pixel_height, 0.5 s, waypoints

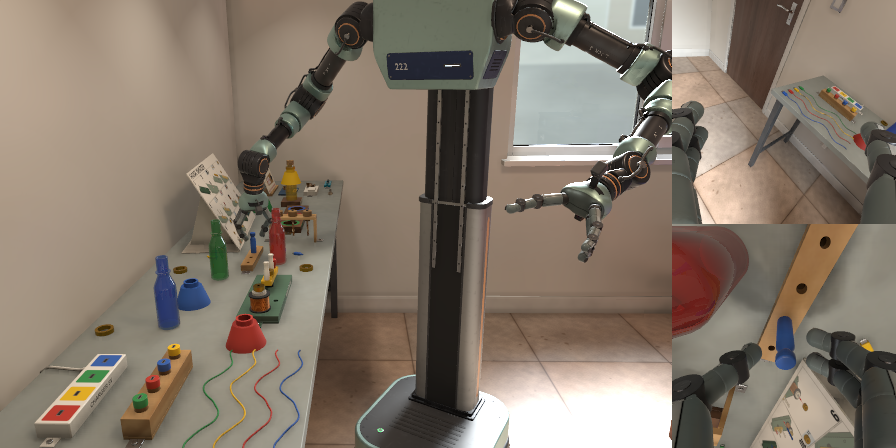R -266 492 1578, -9 97 21, -91 0 -40, 37, tips 0 -28 145, 12 27 146, -12 27 147. L 366 276 888, -79 29 -54, -61 -32 73, 126, tips 0 75 145, 12 -74 147, -12 -74 147. Base. Camera 577, -1 28 96, 100 2 0

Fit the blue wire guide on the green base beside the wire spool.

R253242052500500500483t500510500i500493500m500491500 L548227301500500500500 B500500500
